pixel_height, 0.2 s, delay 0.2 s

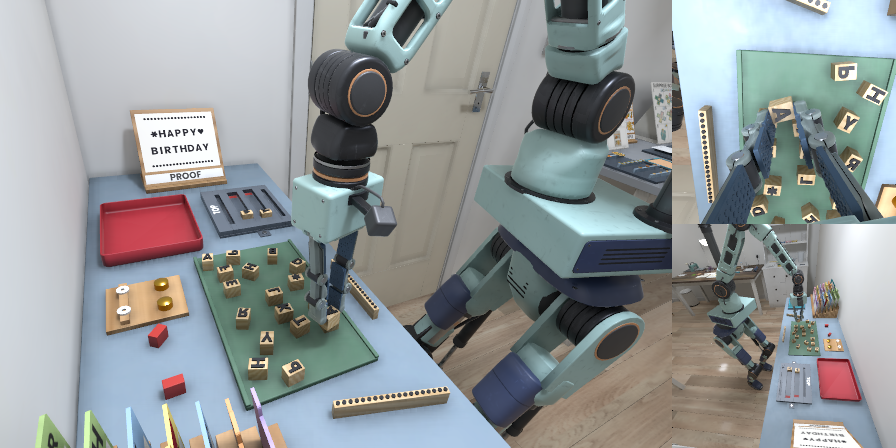R 20 346 405, 0 100 -1, -69 -1 -73, 23. Base. Camera 427, 4 48 87, 100 -9 0

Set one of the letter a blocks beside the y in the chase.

R304254090499510502490 B500500500
